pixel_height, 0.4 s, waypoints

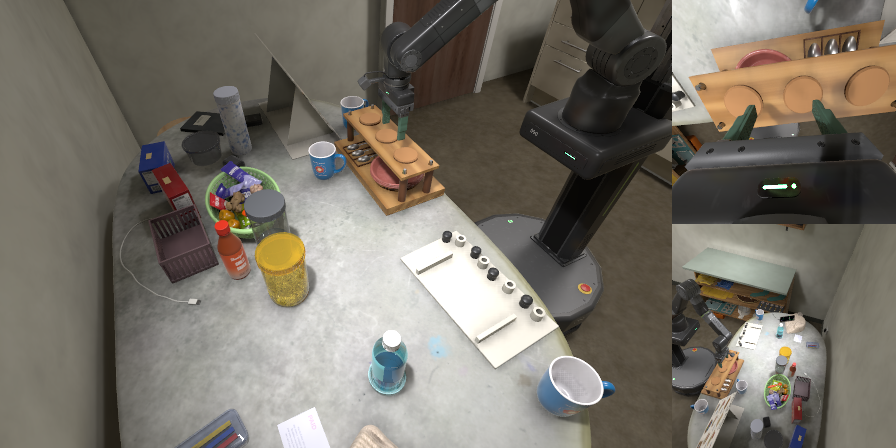R 131 571 898, 0 100 0, -36 0 93, 80. Base. Camera 748, -4 73 68, 100 5 0

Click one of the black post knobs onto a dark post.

R415141196500516500460 B500500500
